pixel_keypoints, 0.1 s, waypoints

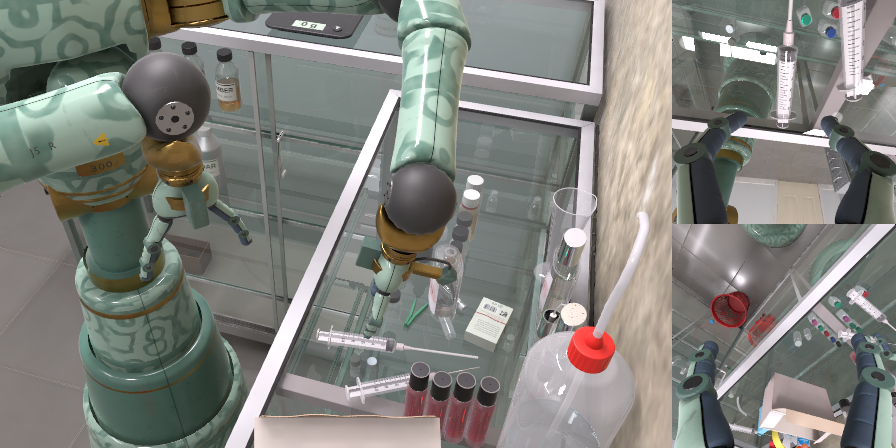R -131 28 630, -1 73 68, 88 -32 35, 83, tips 0 -49 96, 0 49 97. L 41 95 741, -22 69 70, -18 67 -72, 48, tips 0 30 96, 0 -29 97. Camera 643, 0 -73 -68

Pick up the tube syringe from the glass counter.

R342392500308572500412518500 L560545528527677531535619518t500493500i500507500
